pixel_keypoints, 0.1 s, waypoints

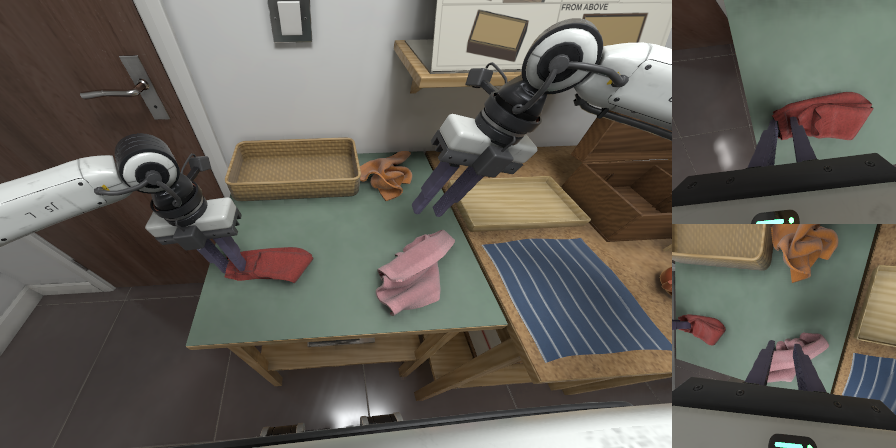R 174 -32 474, -25 57 78, 96 10 24, 35. L -215 85 527, 11 63 77, 99 -13 -4, 24. Base. Head -5 50. Camera 1273, 0 -64 -77

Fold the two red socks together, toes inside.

R634399501579470500604475500 L373508509410559506396562507 B500500500 E502499
